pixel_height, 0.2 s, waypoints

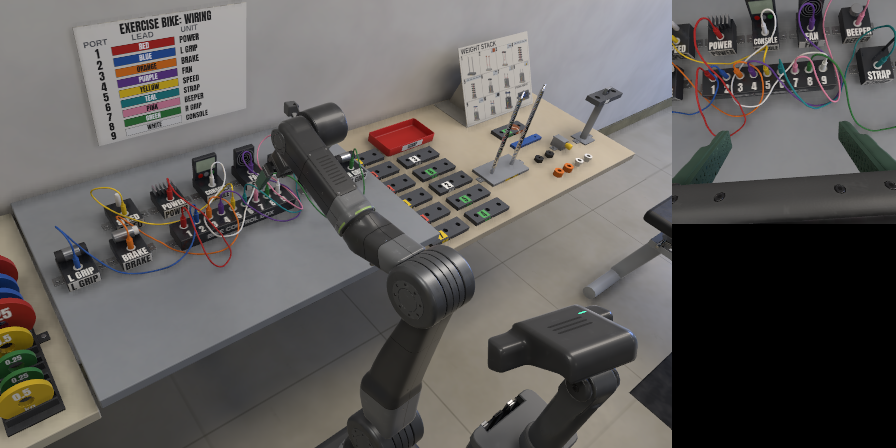R -30 729 932, -30 86 40, 80 0 60, 110. Base. Camera 974, 8 68 73, 99 -12 0

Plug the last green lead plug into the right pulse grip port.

done
